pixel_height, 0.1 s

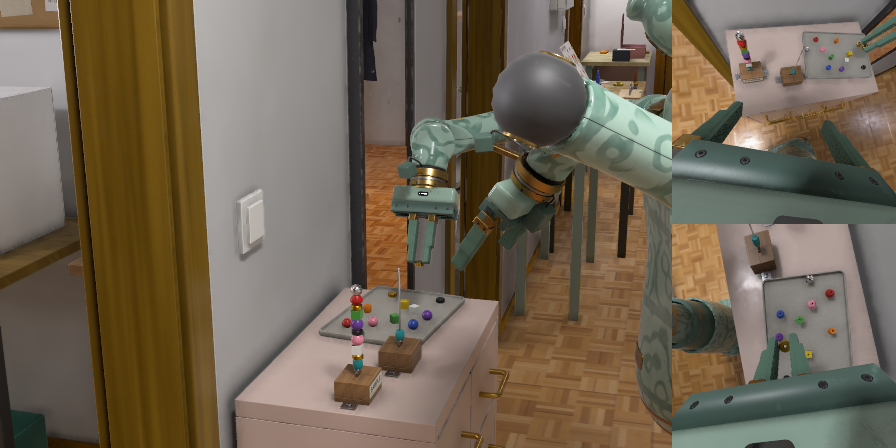R 133 503 1628, -15 89 -44, -95 -1 32, 16. L 199 394 1303, -43 83 37, 66 0 76, 110. Camera 617, -1 26 97, 100 2 0

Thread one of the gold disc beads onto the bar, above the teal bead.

R414248141500500500495 L485248223
